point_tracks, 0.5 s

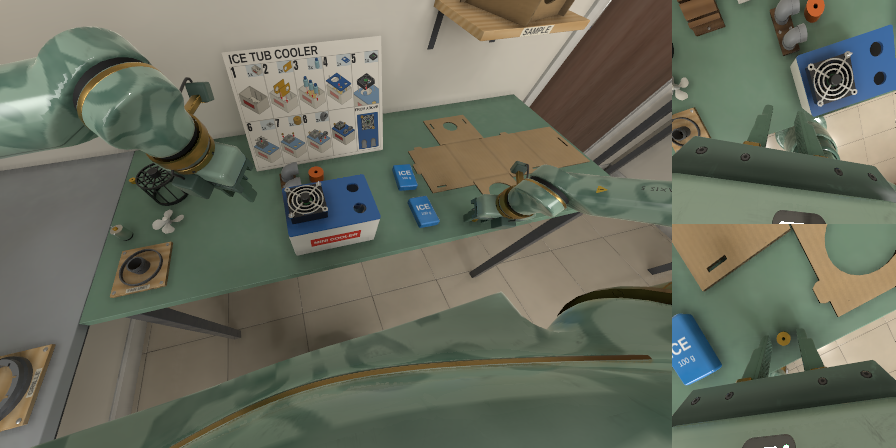R 375 -16 600, 1 21 98, 100 6 -2, 36. L -171 -57 399, 9 28 96, 95 25 -16, 32. Base. Camera 520, 0 -52 -85
0: (508.8, 204.3, 0.482)
1: (464.8, 216.5, 0.600)
2: (485.8, 217.7, 0.599)
10: (191.0, 151.8, 0.284)
11: (251.7, 194.2, 0.394)
12: (226.1, 187.6, 0.403)
base: (0.000, 0.000, 0.000)

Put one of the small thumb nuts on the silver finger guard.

0: (508.9, 204.1, 0.482)
1: (464.8, 216.4, 0.600)
2: (485.8, 217.6, 0.598)
10: (67.4, 179.3, 0.248)
11: (166.2, 212.5, 0.365)
12: (132.8, 216.1, 0.361)
